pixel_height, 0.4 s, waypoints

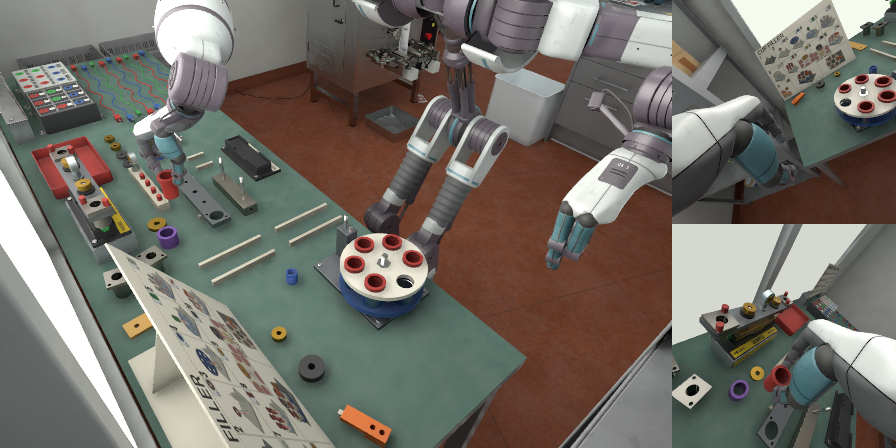R -336 554 767, -1 100 0, -85 -1 52, 18, tips 21 30 153, 23 83 155, 8 54 79. L 377 485 496, 0 100 0, 72 0 69, 28, tips 21 -24 153, 22 -92 155, 9 -54 92. Base. Camera 710, 2 67 75, 100 -3 0

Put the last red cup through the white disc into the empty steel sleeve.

R214185164500468499485t502516496i502484496m500501499 L565248226500500500500t500500500i500500500m500499500 B500500500
